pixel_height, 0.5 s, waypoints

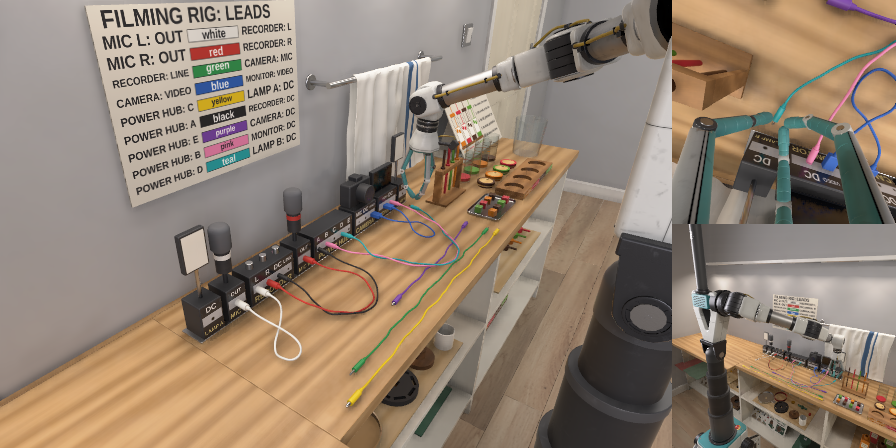R 239 547 1242, -6 100 5, -71 -1 -70, 12, tips 0 -24 199, 6 3 200, -6 3 200. Base. Camera 600, 0 46 89, 100 0 0

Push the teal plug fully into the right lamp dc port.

R414203023497500496499t500500500i500500500m501500499 B500500500
